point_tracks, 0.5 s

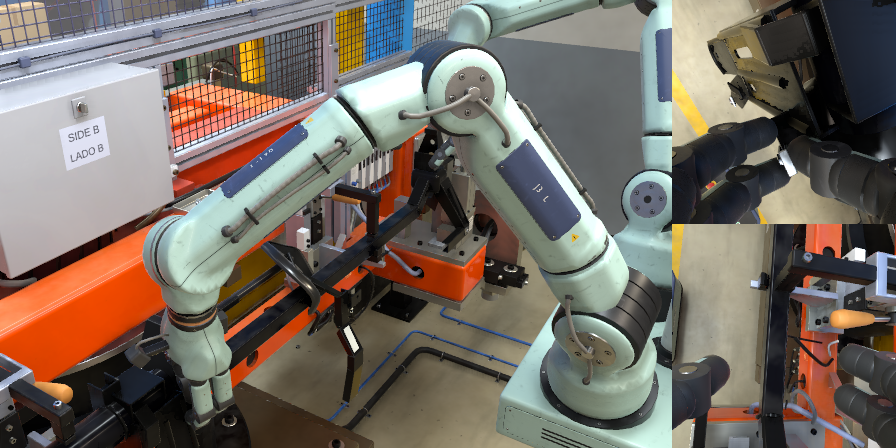R 171 -158 1437, -39 88 26, -81 -46 35, 75, tips 0 -50 176, 15 48 178, -15 48 178. L -194 246 939, -10 76 64, -60 -56 57, 1, tips 0 14 174, 15 -14 179, -15 -6 176. Camera 1651, 0 -90 -44
0: (438.9, 96.6, 1.405)
1: (434.2, 158.5, 1.420)
2: (396.3, 139.8, 1.454)
3: (0.000, -0.050, 0.176)
4: (0.015, 0.048, 0.178)
5: (-0.015, 0.048, 0.178)
10: (193.4, 343.5, 0.862)
11: (192.7, 393.8, 0.945)
12: (200.0, 404.5, 0.933)
13: (0.000, 0.014, 0.174)
14: (0.015, -0.014, 0.179)
15: (-0.015, -0.006, 0.176)

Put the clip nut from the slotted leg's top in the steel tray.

0: (438.9, 96.7, 1.406)
1: (434.1, 158.5, 1.421)
2: (396.3, 139.8, 1.455)
4: (0.015, 0.047, 0.178)
10: (185.4, 327.4, 0.865)
11: (190.4, 384.9, 0.942)
12: (196.1, 394.6, 0.928)
13: (0.000, 0.000, 0.167)
14: (0.015, 0.010, 0.168)
15: (-0.015, 0.006, 0.171)
